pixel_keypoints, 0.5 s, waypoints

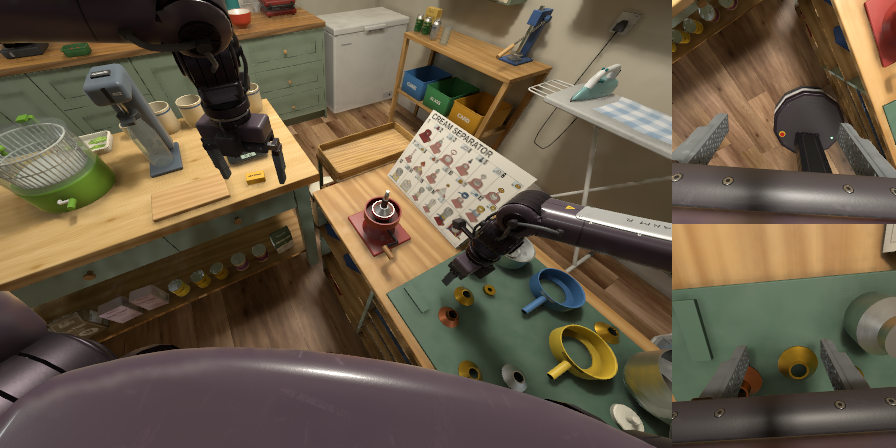R 351 147 650, 0 58 81, 88 -38 27, 72. L -171 -103 466, 0 59 81, 99 10 -7, 110. Base. Camera 692, 0 -59 -81

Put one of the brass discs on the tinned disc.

R658572482622609485645587485 L396343501
